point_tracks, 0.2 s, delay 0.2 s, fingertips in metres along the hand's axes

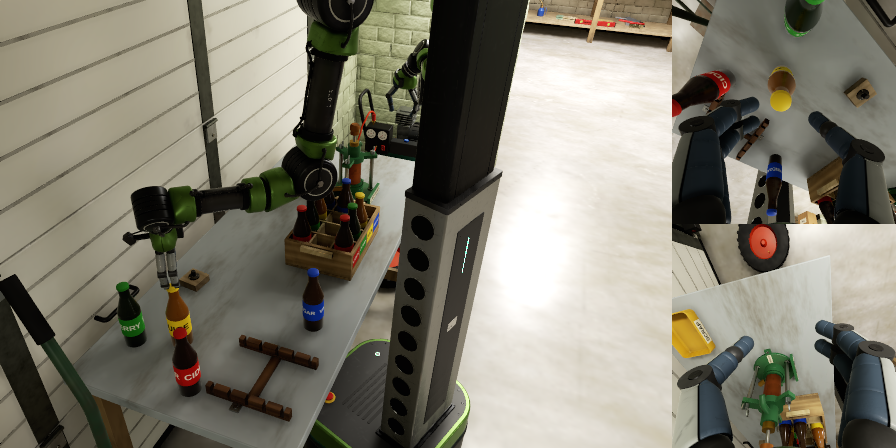R 249 -428 2054, -2 83 56, 88 28 -38, 68, tips 0 -43 145, 12 42 147, -12 42 147. L -383 114 1276, -1 82 57, -19 -56 81, 54, tips 0 37 146, 12 -35 146, -12 -35 146. Base. Camera 1040, 2 -83 -56
0: (404.2, 77.8, 1.986)
1: (390.6, 106.7, 2.070)
2: (412.3, 111.4, 2.037)
3 thumb: (0.000, -0.043, 0.145)
4 index: (0.012, 0.042, 0.147)
5 middle: (-0.012, 0.042, 0.147)
10: (162.3, 230.1, 1.207)
11: (171.6, 262.2, 1.306)
12: (169.9, 282.4, 1.246)
13 thumb: (0.000, 0.037, 0.146)
14 index: (0.012, -0.035, 0.146)
15 middle: (-0.012, -0.035, 0.146)
base: (0.000, 0.000, 0.000)

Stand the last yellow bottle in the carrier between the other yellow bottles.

0: (404.4, 77.9, 1.987)
1: (390.7, 106.7, 2.071)
2: (412.4, 111.4, 2.037)
10: (161.8, 235.5, 1.212)
11: (170.3, 267.5, 1.309)
12: (169.6, 287.5, 1.249)
13 thumb: (0.000, 0.036, 0.146)
15 middle: (-0.012, -0.035, 0.147)
